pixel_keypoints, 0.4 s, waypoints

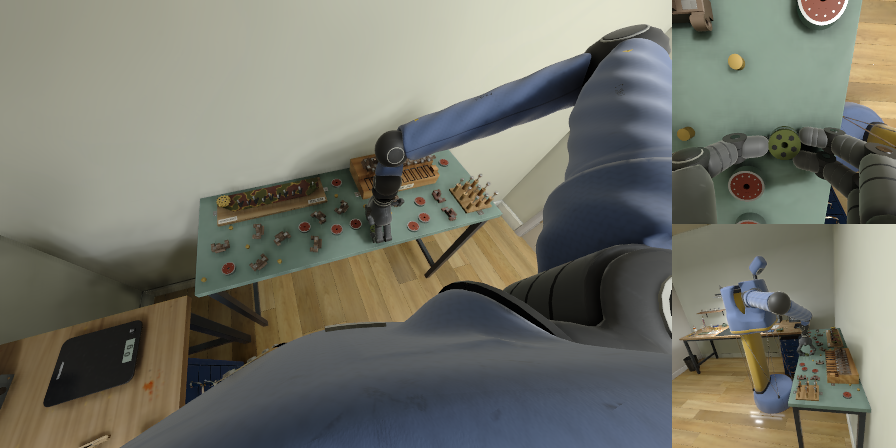R 145 24 852, 0 54 84, 27 81 -52, 30, tips 0 -29 158, 15 26 160, -15 22 160. Base. Head -16 57. Camera 1532, 0 -54 -84

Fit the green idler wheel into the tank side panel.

R529458484524484481527494491t500505498i500496499m500497499 B500500500
